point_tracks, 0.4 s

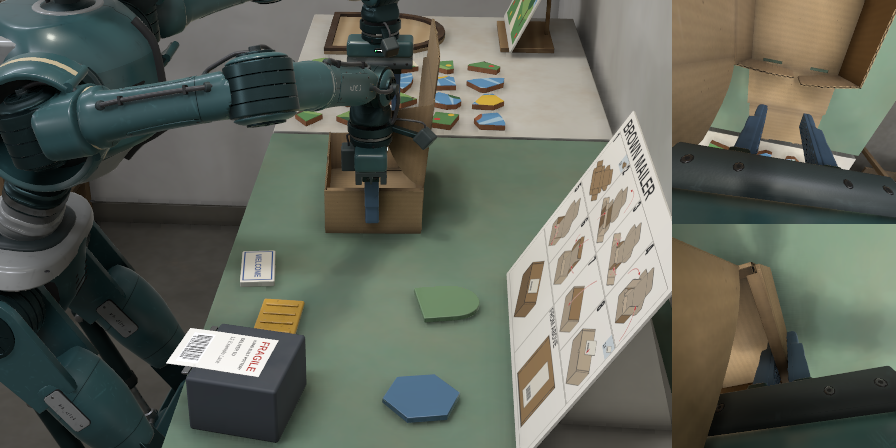R 56 -18 1684, 3 89 46, -4 46 -89, 9. L 77 -208 1887, 1 88 47, -100 -2 7, 40. Base. Camera 814, -1 -88 -47
0: (370.0, 140.2, 1.629)
1: (371.3, 207.3, 1.697)
2: (371.1, 215.8, 1.671)
10: (379.3, 37.3, 1.831)
11: (361.7, 103.5, 1.889)
12: (396.2, 104.0, 1.885)
base: (0.000, 0.000, 0.000)

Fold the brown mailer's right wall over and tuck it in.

0: (385.2, 153.3, 1.594)
1: (384.7, 223.4, 1.656)
2: (384.3, 229.3, 1.638)
10: (396.8, 43.9, 1.851)
11: (378.8, 109.1, 1.909)
12: (413.0, 109.8, 1.904)
base: (0.000, 0.000, -0.001)
